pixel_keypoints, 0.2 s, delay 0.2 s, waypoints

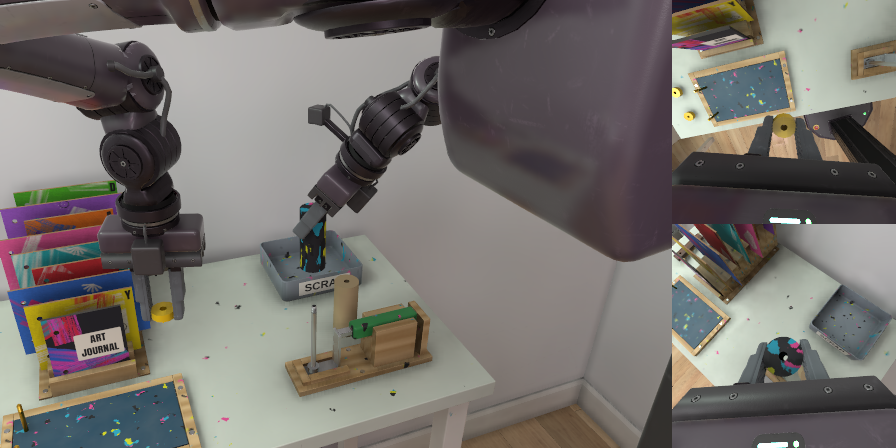R -39 -3 912, -54 61 59, 40 -43 81, 39. L -213 104 749, -3 88 48, 100 -2 9, 27. Base. Camera 1458, 3 -88 -48

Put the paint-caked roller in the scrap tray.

R515409556465494558479474547 L315496499335623498318624501 B500500500
